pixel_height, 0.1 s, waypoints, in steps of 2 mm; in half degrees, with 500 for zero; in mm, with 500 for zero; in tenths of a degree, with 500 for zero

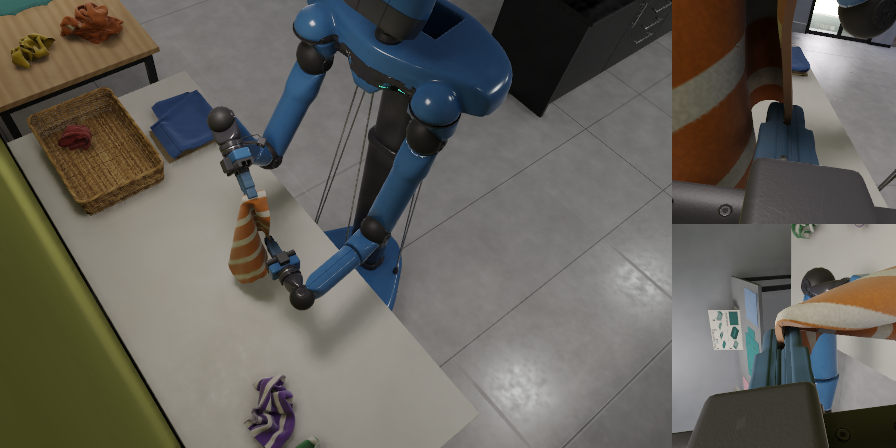R -137 1269 933, 41 47 -78, -44 85 29, 4. L -89 1507 928, -49 5 87, 87 0 49, 3. Base. Camera 2554, 7 83 55, 100 -8 0

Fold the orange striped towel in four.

R250193643500500500502 L268241523500500500497 B500500500
